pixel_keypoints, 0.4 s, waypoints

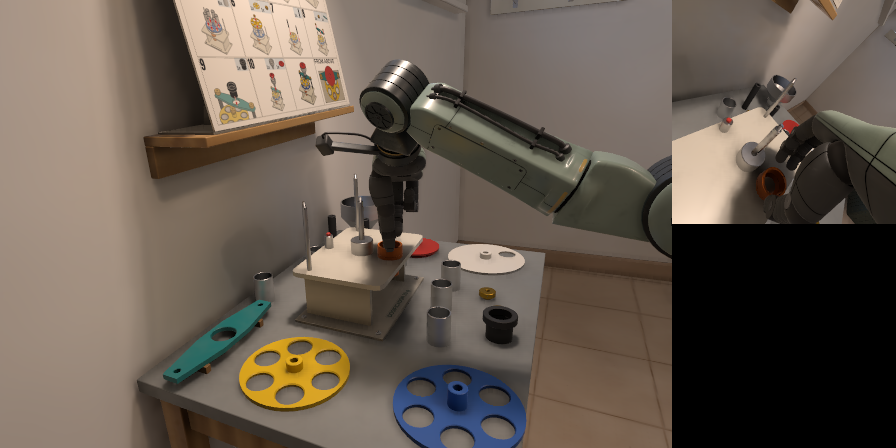R 92 15 744, 8 94 33, 15 -34 93, 46, tips 20 23 148, 31 88 150, 8 89 150, -14 50 70. Camera 397, -6 -94 -32

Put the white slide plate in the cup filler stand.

R551400499554515502554496496t499501500i500501500m500500500r501498509
